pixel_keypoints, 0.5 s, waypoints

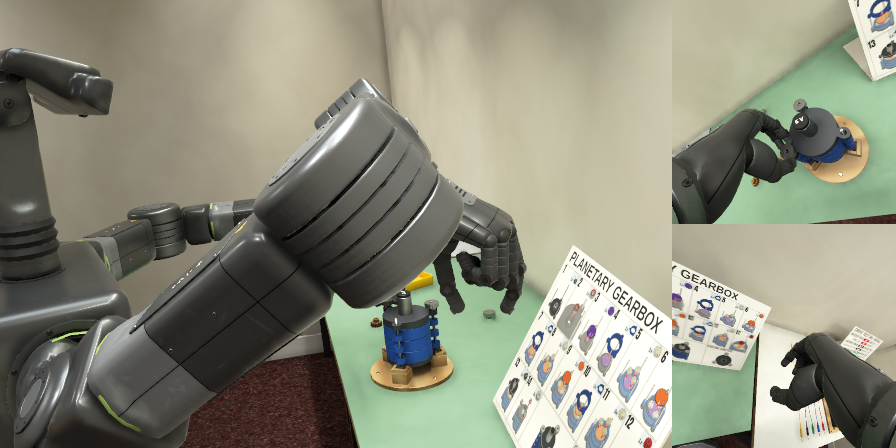R 151 80 735, 12 96 24, 94 -3 -35, 21, tips 15 22 124, 15 72 126, 6 44 74, -10 40 66, -22 39 59. L 98 144 1378, 11 96 25, -96 17 -24, 19, tips 16 -29 124, 24 -63 126, 7 -63 125, -10 -41 57, -21 -41 52. Base. Camera 628, -12 -96 -24

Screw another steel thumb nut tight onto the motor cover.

R635445500626613499662613501t500500500i500499500m500500500r500500500l500499499 L543520501544608506555607495t500489497i499508497m500504498r500498499l500499499 B500500500
